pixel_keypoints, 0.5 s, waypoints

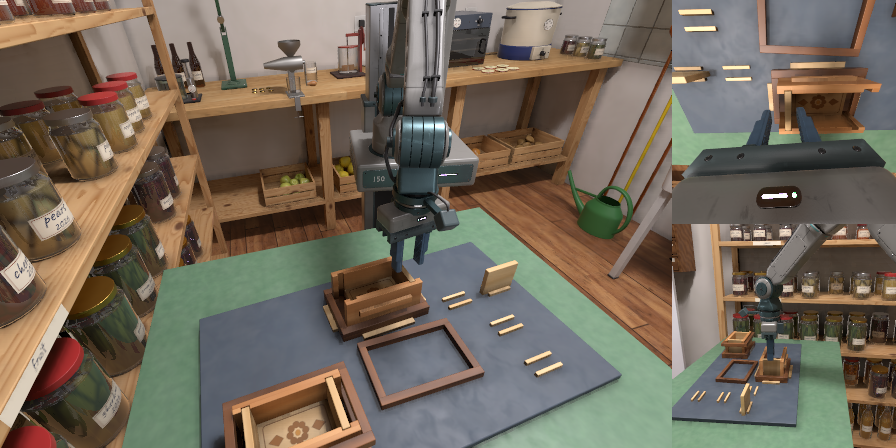R 130 66 606, 4 81 58, -92 26 -30, 36. Base. Camera 516, -5 -82 -57

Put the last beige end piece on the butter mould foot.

R630452493620525512615552473 B500500500
